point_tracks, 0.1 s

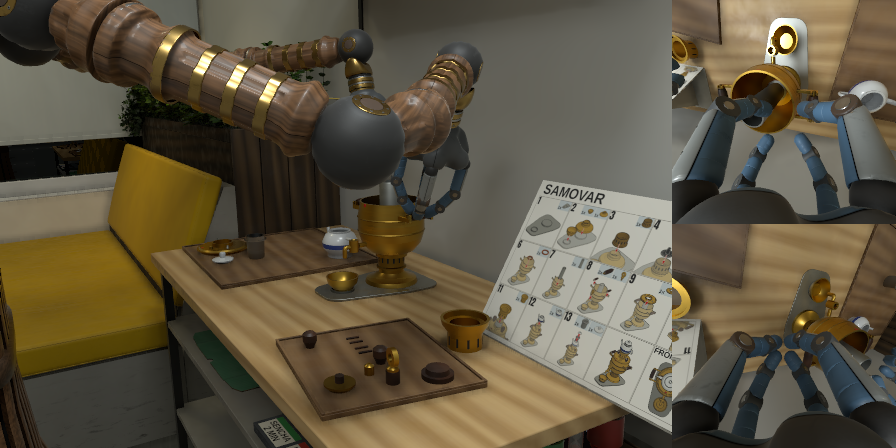R 162 -33 1206, -16 83 53, 18 -50 84, 14, tips 0 -17 179, 16 -3 179, -2 16 178, -18 -1 179. L 88 -126 1433, 15 99 1, -96 14 26, 57, tips 0 39 179, 37 1 178, -2 -38 179, -37 0 178. Base. Camera 451, -4 -98 -22
0: (433.9, 150.5, 1.143)
1: (418.1, 210.2, 1.192)
2: (419.3, 201.8, 1.221)
3: (0.000, -0.017, 0.179)
4: (0.016, -0.003, 0.179)
5: (-0.002, 0.016, 0.178)
6: (-0.018, -0.001, 0.179)
10: (365.2, 116.4, 1.432)
11: (356.9, 170.8, 1.443)
12: (389.4, 165.3, 1.423)
13: (0.000, 0.039, 0.179)
14: (0.037, 0.001, 0.178)
15: (-0.002, -0.038, 0.179)
16: (-0.037, 0.000, 0.178)
base: (0.000, 0.000, 0.000)

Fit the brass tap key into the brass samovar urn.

0: (427.5, 154.1, 1.106)
1: (415.4, 218.0, 1.147)
2: (415.3, 209.9, 1.177)
3: (0.000, -0.016, 0.179)
4: (0.017, 0.000, 0.179)
5: (0.000, 0.017, 0.178)
6: (-0.017, 0.000, 0.179)
10: (378.0, 110.2, 1.386)
11: (363.8, 165.3, 1.413)
12: (399.7, 163.0, 1.393)
13: (0.000, 0.041, 0.179)
14: (0.040, 0.000, 0.179)
15: (0.000, -0.041, 0.179)
16: (-0.040, 0.000, 0.178)
